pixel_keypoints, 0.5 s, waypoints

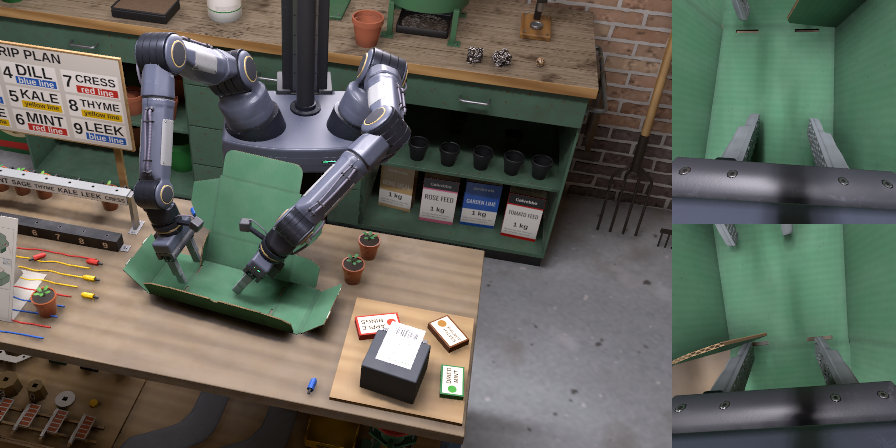R -353 106 1867, 25 78 58, -33 63 -70, 66. L -222 138 1860, -57 59 57, 32 -49 81, 52. Base. Camera 2160, 4 -76 -65

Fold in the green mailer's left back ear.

R364513507381553509367584513 L433544503413573504400599501 B500500500
